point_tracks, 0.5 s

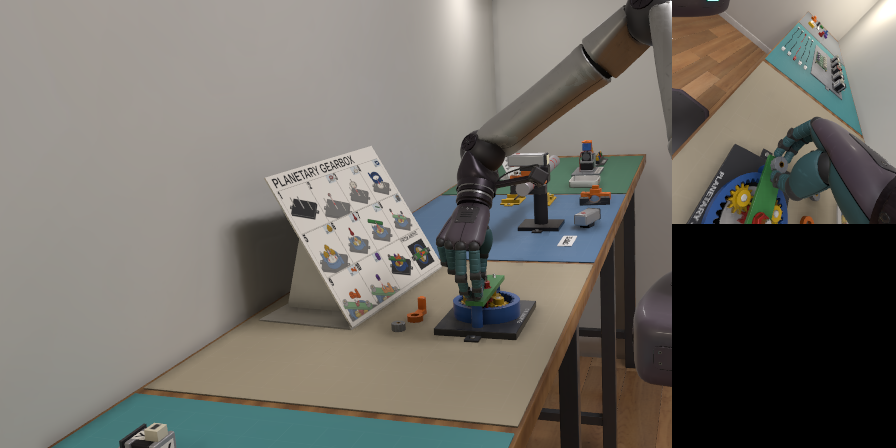R 226 104 1366, 8 98 20, -46 22 -86, 16, tips 15 30 124, 24 61 125, 6 61 125, -10 43 56, -22 42 51. Camera 467, -8 -98 -20
0: (471.0, 215.0, 1.341)
1: (478.0, 284.3, 1.381)
2: (470.8, 290.6, 1.350)
3: (0.015, 0.030, 0.124)
4: (0.024, 0.061, 0.125)
5: (0.006, 0.061, 0.125)
6: (-0.010, 0.043, 0.056)
7: (-0.022, 0.042, 0.051)

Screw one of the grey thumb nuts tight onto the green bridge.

0: (470.9, 215.0, 1.343)
1: (481.1, 287.4, 1.364)
2: (467.6, 287.6, 1.369)
3: (0.016, 0.043, 0.120)
4: (0.023, 0.055, 0.123)
5: (0.006, 0.053, 0.122)
6: (-0.010, 0.044, 0.056)
7: (-0.021, 0.042, 0.051)
